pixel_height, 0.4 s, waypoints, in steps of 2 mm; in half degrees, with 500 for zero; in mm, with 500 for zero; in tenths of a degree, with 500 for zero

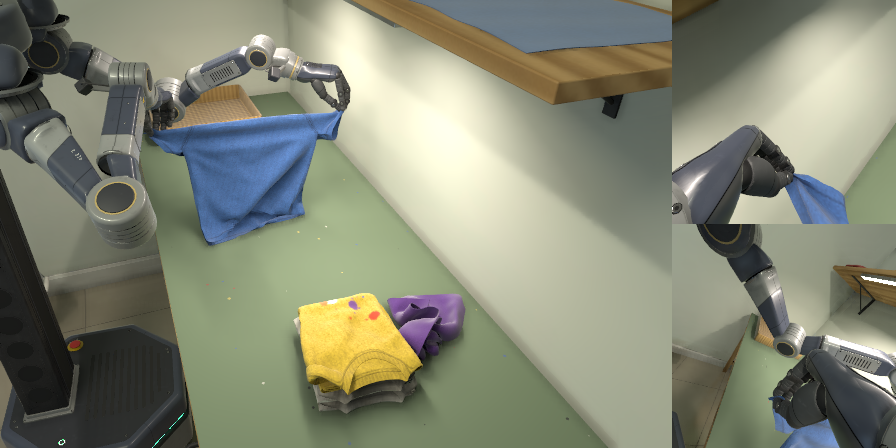R -420 514 1151, -8 96 26, -7 -26 96, 0, tips 15 36 124, 21 48 125, 4 48 125, -13 47 122, -28 49 109. L 21 513 1300, 48 87 -1, -87 48 2, 0, tips 13 -41 124, 20 -48 125, 4 -51 128, -12 -47 122, -27 -49 109. Base. Camera 1563, 1 56 83, 100 -1 0

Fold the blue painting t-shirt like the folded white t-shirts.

R147116545509497504500t502515495i499490495m500496498r500500500l500501500 L345094545500500500500t504481493i499509496m501509496r500499500l499499500 B500500500
